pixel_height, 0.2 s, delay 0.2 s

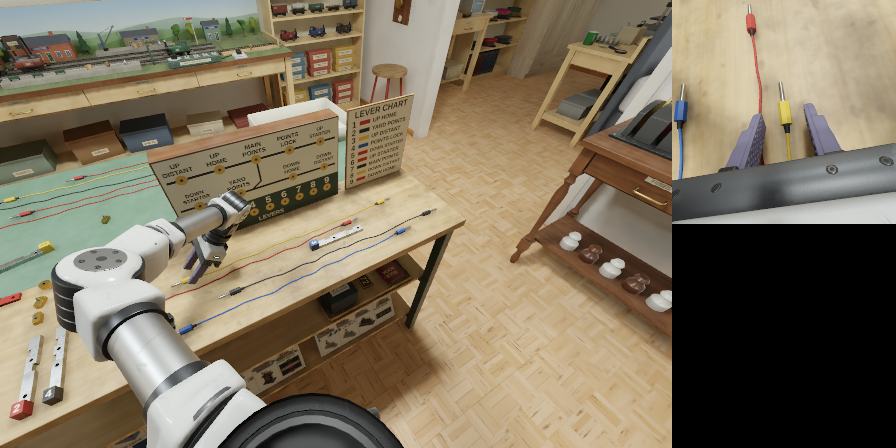R -387 633 448, -60 71 -37, -52 0 85, 44. Base. Head -12 45. Camera 663, 0 71 71, 100 0 0

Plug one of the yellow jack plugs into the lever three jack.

R188274025500504500479 B500500500
